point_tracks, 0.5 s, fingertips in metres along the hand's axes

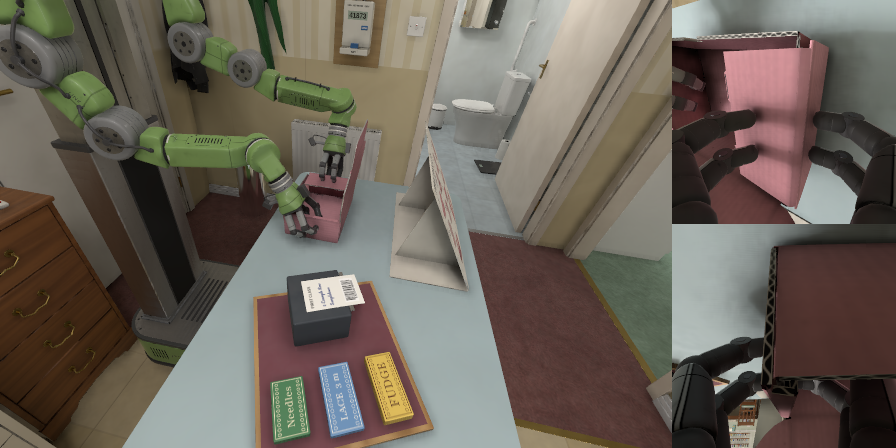R -62 18 837, 48 76 44, 21 -59 78, 5, tips 18 -11 128, 18 10 128, -18 10 129, -18 -11 129. L -21 -136 986, -16 98 15, 16 -13 98, 47, tips 19 32 131, 18 -32 131, -18 -32 130, -18 31 131. Base. Camera 553, 6 -79 -61
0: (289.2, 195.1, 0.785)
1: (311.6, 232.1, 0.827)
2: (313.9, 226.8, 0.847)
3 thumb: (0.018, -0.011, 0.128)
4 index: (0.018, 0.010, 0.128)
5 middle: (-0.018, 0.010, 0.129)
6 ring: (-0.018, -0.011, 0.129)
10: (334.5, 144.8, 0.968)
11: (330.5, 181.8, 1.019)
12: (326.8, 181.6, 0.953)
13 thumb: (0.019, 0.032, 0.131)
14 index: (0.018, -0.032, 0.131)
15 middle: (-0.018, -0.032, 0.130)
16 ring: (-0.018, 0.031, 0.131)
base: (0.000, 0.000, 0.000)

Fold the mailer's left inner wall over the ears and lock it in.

0: (287.7, 200.5, 0.793)
1: (309.5, 236.5, 0.838)
2: (311.5, 232.2, 0.854)
3 thumb: (0.018, 0.002, 0.122)
4 index: (0.018, -0.009, 0.116)
5 middle: (-0.018, -0.010, 0.116)
6 ring: (-0.018, 0.009, 0.116)
10: (331.5, 154.6, 0.943)
11: (330.5, 186.0, 1.029)
12: (326.8, 192.5, 0.983)
13 thumb: (0.019, 0.025, 0.129)
14 index: (0.018, -0.025, 0.129)
15 middle: (-0.018, -0.025, 0.129)
16 ring: (-0.018, 0.024, 0.129)
